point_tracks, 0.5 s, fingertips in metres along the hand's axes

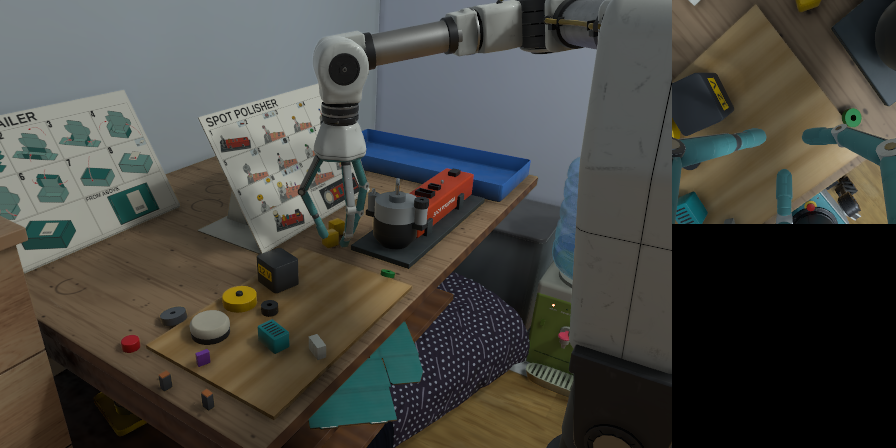R 6 18 971, 0 90 44, 97 11 -21, 40, tips 0 -26 200, 23 13 200, -23 13 199. Base. Camera 1297, 0 -90 -44
0: (338.7, 168.9, 0.918)
1: (322.0, 231.1, 0.977)
2: (355.0, 234.9, 0.964)
3 thumb: (0.000, -0.026, 0.200)
4 index: (0.023, 0.013, 0.200)
5 middle: (-0.023, 0.013, 0.199)
base: (0.000, 0.000, 0.000)

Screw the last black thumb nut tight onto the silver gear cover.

0: (292.1, 196.1, 0.877)
1: (278.2, 266.0, 0.916)
2: (310.1, 257.3, 0.942)
4 index: (0.022, 0.013, 0.200)
